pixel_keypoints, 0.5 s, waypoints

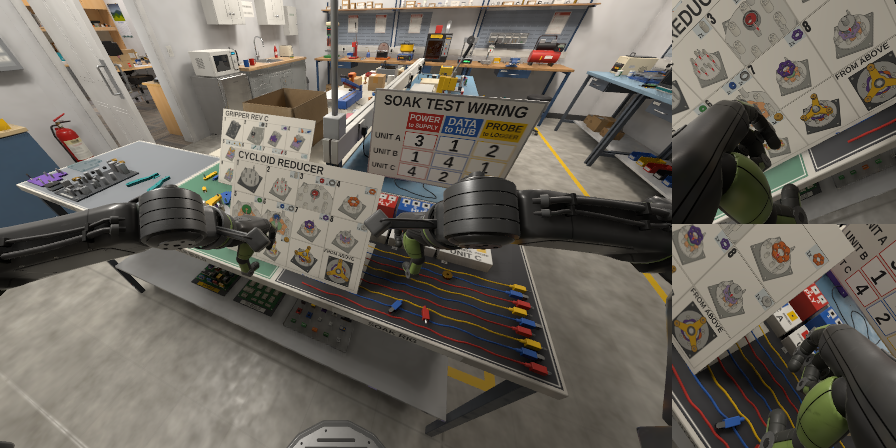R 131 68 443, 0 75 66, -5 -66 75, 26, tips 17 19 106, 16 75 108, 6 44 75, -10 40 66, -21 39 60. L -157 75 482, 0 74 67, -30 64 -71, 24, tips 17 -20 107, 16 -74 108, 6 -44 74, -10 -40 66, -21 -39 60. Base. Head 0 41. Camera 1397, 0 -75 -66

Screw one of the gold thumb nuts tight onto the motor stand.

R579478500568561505563539495t500500500i500500500m500500499r500500500l500500500 L412487500420564495433537505t499500500i500500500m500500500r500500500l500500500 B470373533 E500500
